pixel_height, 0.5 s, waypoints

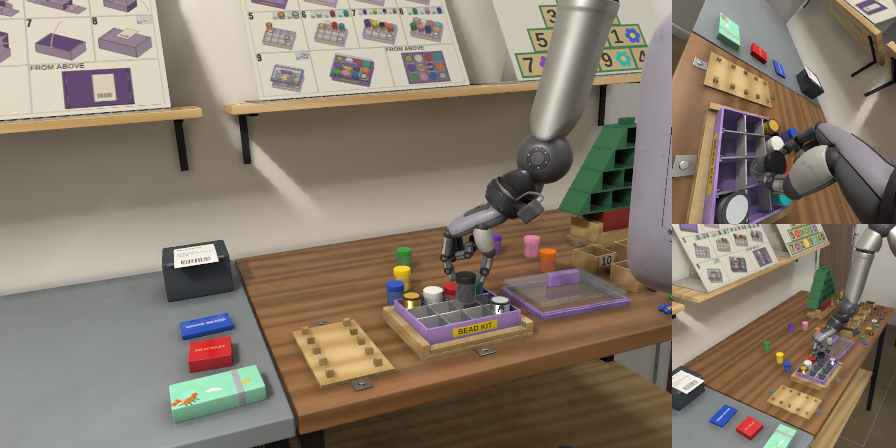R 173 287 727, -2 100 1, -89 -2 46, 15, tips 12 20 104, 13 58 106, 6 38 54, -8 35 48. Base. Camera 367, -2 26 97, 100 7 0

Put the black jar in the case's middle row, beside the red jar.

R464293050500500500486t500502500i500498500m500500500r500500500 B500500500
